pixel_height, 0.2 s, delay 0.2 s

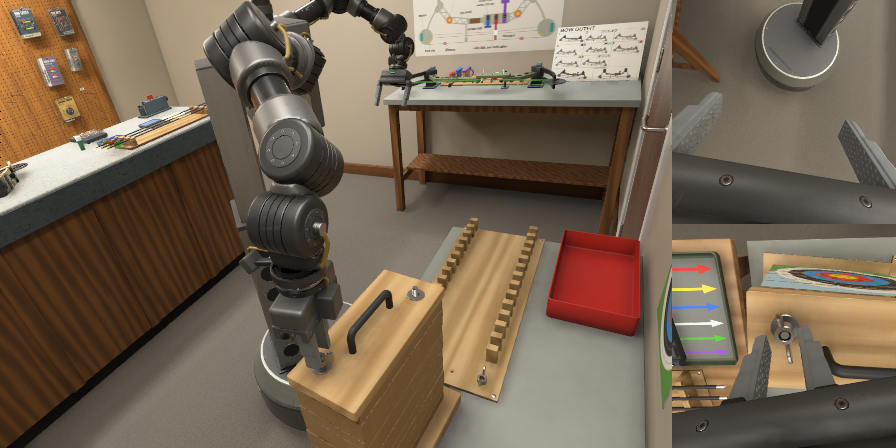R -91 445 421, 0 100 0, 32 0 95, 27. L 146 440 1619, -32 85 -43, -80 0 60, 110. Base. Camera 785, -7 50 86, 99 14 0

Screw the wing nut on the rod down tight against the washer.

R306352352500500500473 L389102345 B500500500
